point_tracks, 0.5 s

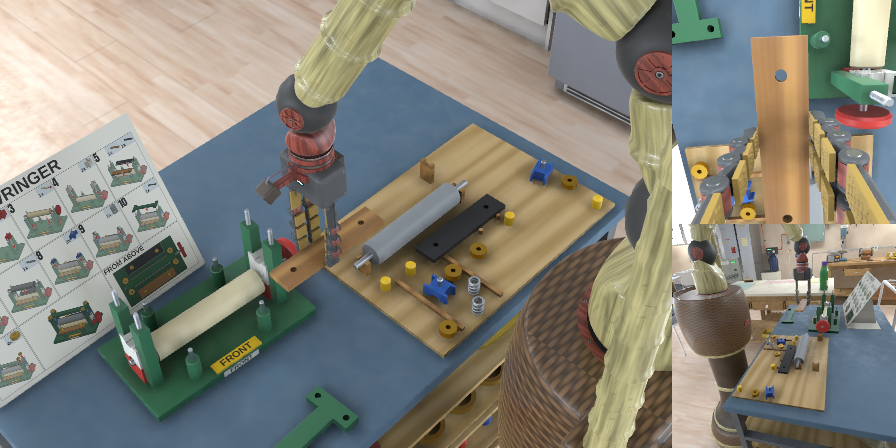R -25 32 1449, 5 70 72, -67 -51 54, 43. Base. Camera 2110, -4 -70 -71
0: (313.7, 187.1, 1.364)
1: (332.5, 254.6, 1.432)
2: (305.5, 233.2, 1.466)
base: (0.000, 0.000, 0.000)

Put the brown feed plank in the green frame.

0: (220.9, 201.6, 1.305)
1: (242.4, 269.9, 1.376)
2: (220.2, 250.1, 1.405)
